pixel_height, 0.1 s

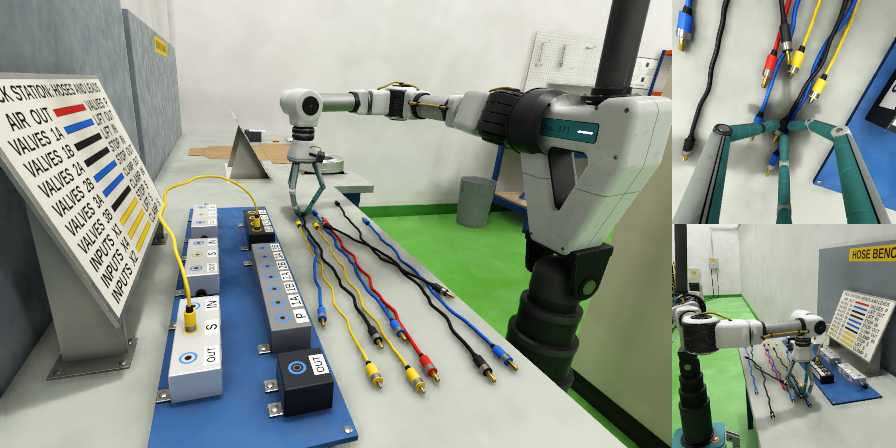R -80 338 1001, 0 100 1, -99 0 -15, 14, tips 0 -14 199, 11 7 199, -12 7 199. Base. Camera 354, 2 35 94, 100 -6 0

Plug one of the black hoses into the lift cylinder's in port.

R301211016500500500486t500509497i490493497m509495497 B500500500
